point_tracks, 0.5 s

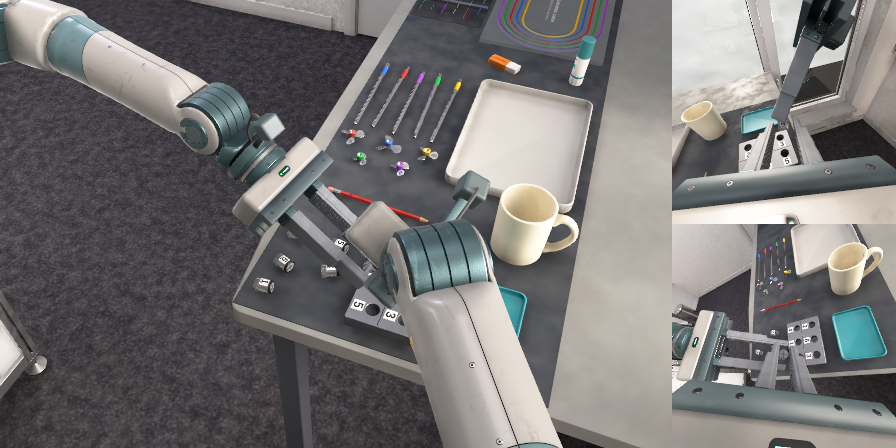R 56 41 769, -9 2 100, 72 69 5, 18. L 39 51 794, 73 69 5, -54 62 -57, 34. Camera 742, 0 -68 -74
0: (402.2, 261.5, 0.649)
1: (370.7, 246.6, 0.768)
2: (393.7, 268.6, 0.770)
10: (295.3, 197.0, 0.787)
11: (355.0, 278.9, 0.778)
12: (377.7, 250.1, 0.809)

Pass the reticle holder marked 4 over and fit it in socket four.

0: (401.1, 256.2, 0.655)
1: (377.1, 249.5, 0.774)
2: (389.4, 260.8, 0.774)
10: (273.3, 178.5, 0.788)
11: (332.8, 260.2, 0.779)
12: (356.3, 232.1, 0.809)
